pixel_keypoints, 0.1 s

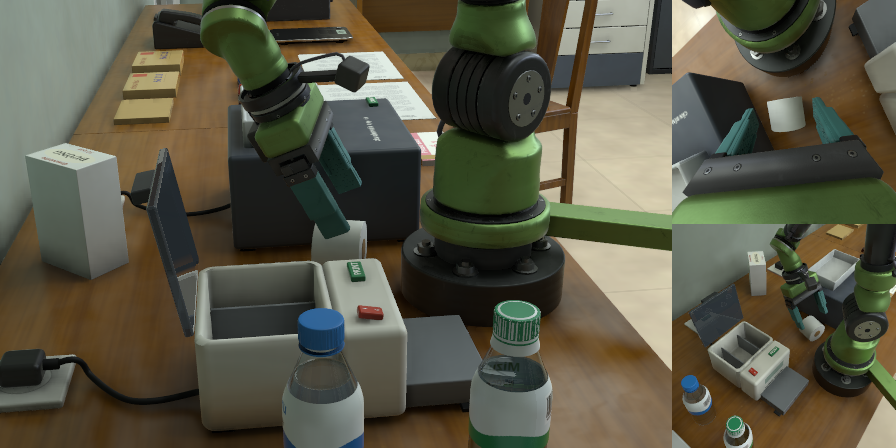R 4 -24 923, 46 77 45, -16 57 -81, 77. Camera 427, -1 -92 -39

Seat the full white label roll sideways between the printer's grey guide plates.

R450331503510435503497508503
